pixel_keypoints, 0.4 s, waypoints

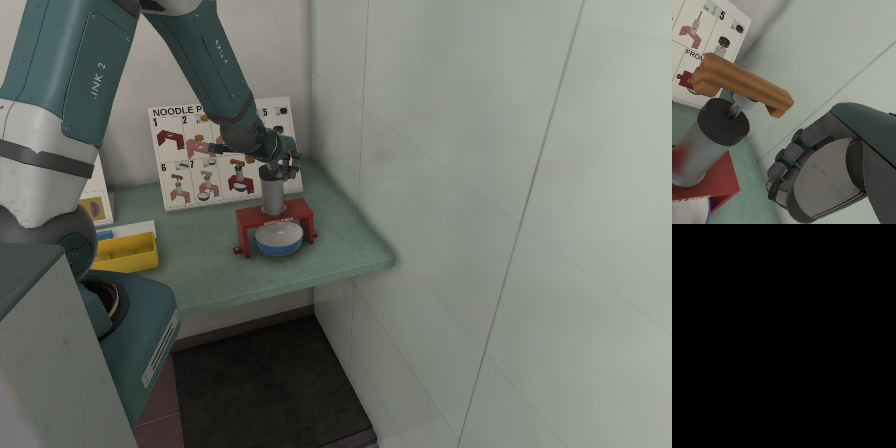R -112 -105 1012, 9 67 73, 39 -70 60, 0, tips 17 45 119, 21 55 122, 4 59 123. Base. Camera 1525, 2 -84 -54

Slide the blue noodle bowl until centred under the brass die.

R434419519437492502445477515t499485505i500508503m500504502 B500500500
